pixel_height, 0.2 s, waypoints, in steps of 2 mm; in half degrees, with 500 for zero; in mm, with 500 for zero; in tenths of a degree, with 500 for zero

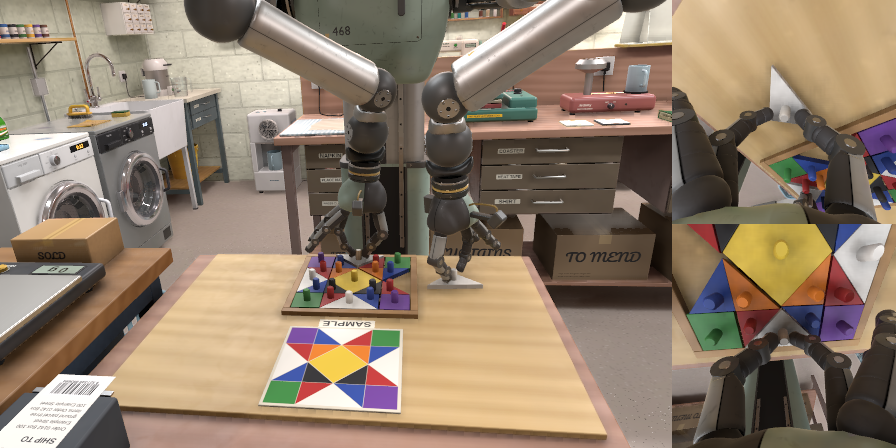R 22 399 887, -11 99 1, -99 -11 8, 9, tips 0 -14 145, 23 95 135, 0 12 147, -23 95 135. L 188 403 790, 8 99 7, -74 11 -66, 23, tips 0 21 145, 23 -100 131, 0 -19 146, -23 -102 129. Base. Camera 1243, -2 36 93, 100 6 0

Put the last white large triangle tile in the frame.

R358251419500500500491t500503499i500500500m500497499r500501500 L453268419500500500501t500500500i500497497m500499500r500500500 B500500500
